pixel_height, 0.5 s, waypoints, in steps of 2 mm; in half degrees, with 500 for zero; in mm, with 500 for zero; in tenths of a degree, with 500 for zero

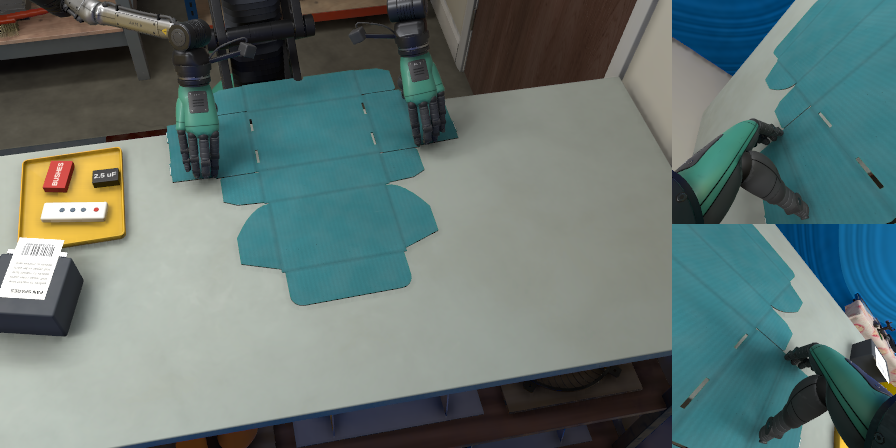R -240 1066 918, -13 99 6, 21 8 -97, 96, tips 15 -12 123, 21 107 124, 4 107 125, -13 107 122, -28 104 102. L 164 1066 1002, 9 99 10, -21 -8 97, 96, tips 15 12 123, 21 -107 124, 4 -108 125, -13 -107 122, -28 -104 102. Base. Camera 1885, 1 82 57, 100 -1 0

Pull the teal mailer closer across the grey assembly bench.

R206142409501500500500t500500500i500499500m501496501 L410112408501500500500t500500500i500501501m500504500 B499500500
